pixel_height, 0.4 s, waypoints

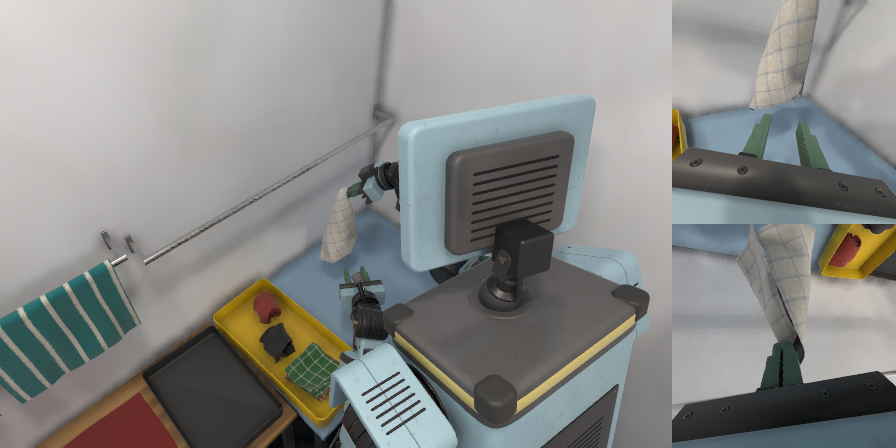R 48 736 877, -70 65 30, -35 6 -94, 2. L 72 905 737, -15 26 95, 99 -1 15, 35. Base. Camera 1099, 2 70 72, 100 -2 0

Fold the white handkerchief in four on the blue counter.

R347192364500500500501 L354271195 B500500500
